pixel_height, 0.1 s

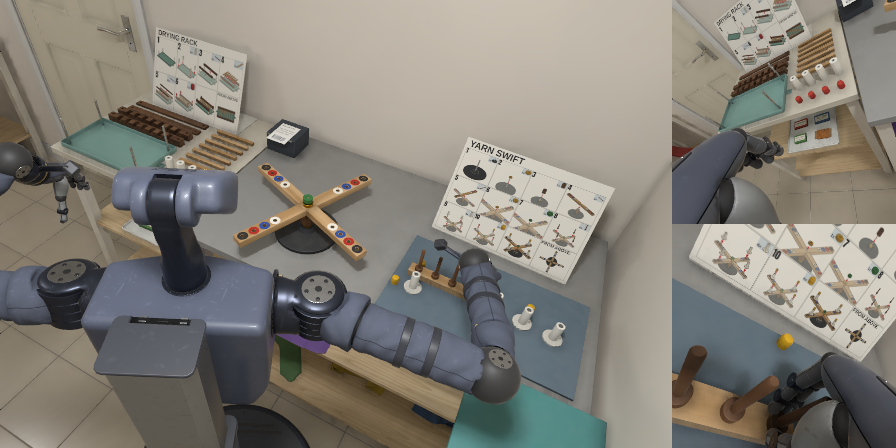R 431 966 776, 0 100 0, 69 0 72, 13, tips 15 31 124, 24 57 126, 6 61 125, -10 40 63, -21 39 57. L -581 766 831, 0 100 0, -1 0 -100, 96, tips 15 12 123, 21 -106 124, 4 -106 125, -13 -107 122, -28 -104 102. Base. Camera 1009, 5 69 72, 100 -7 0

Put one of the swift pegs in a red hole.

R469287042500500500487t502519494i498491497m499492497r500500498l501501498 L073200242 B500500500
